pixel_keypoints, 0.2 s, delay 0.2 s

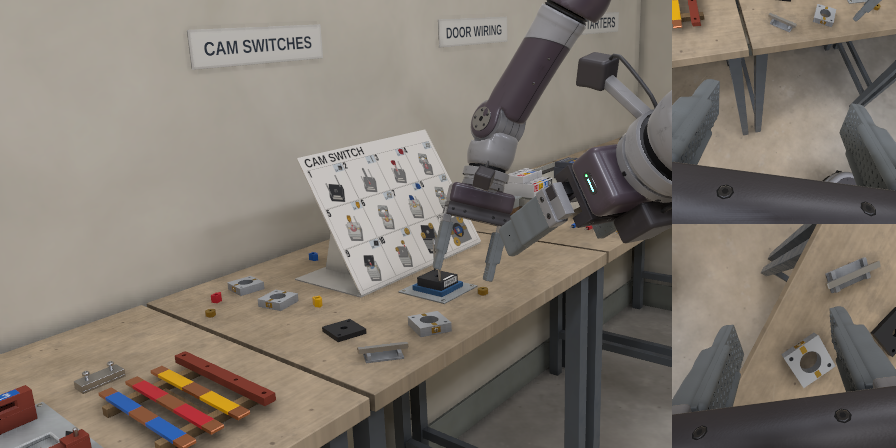R 195 66 1020, -23 97 1, -97 -23 3, 68. L 210 4 626, -28 40 87, 92 -15 36, 94. Base. Camera 466, -8 -96 -25

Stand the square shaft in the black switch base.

R628475502606592468564553522 L809415500768492500671520500
